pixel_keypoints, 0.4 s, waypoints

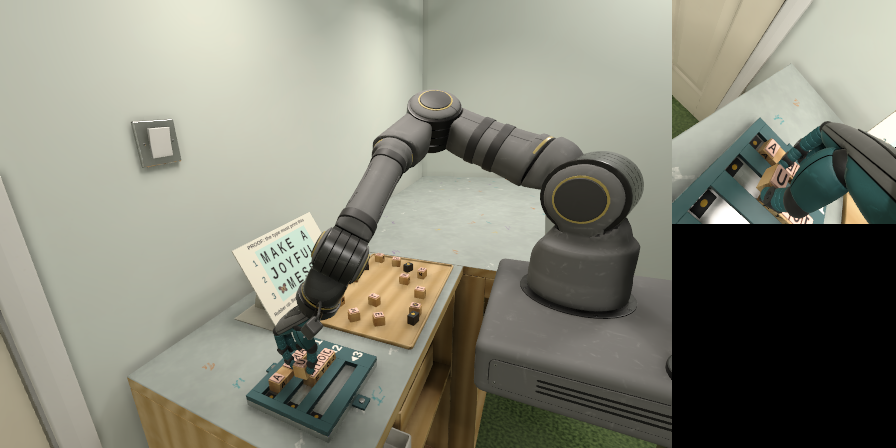R -56 226 558, 18 95 26, -84 1 54, 11, tips 13 22 104, 13 54 105, 6 38 52. Base. Camera 452, -7 -95 -31

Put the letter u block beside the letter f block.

R449625508469726512460722500t502510497i501491498m500500500 B500500500
